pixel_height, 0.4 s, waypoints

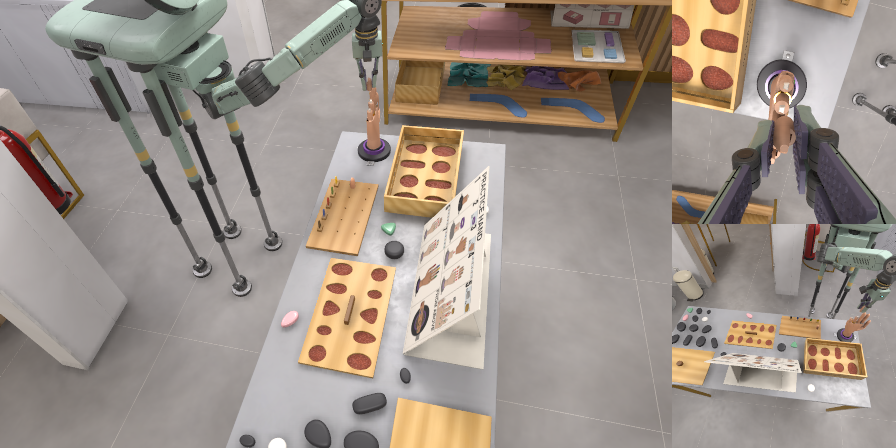R 20 838 1290, 0 100 -1, -100 0 4, 15. Base. Camera 1125, -7 75 65, 100 10 0

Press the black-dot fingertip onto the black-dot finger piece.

R369089256501500500485 B500500500
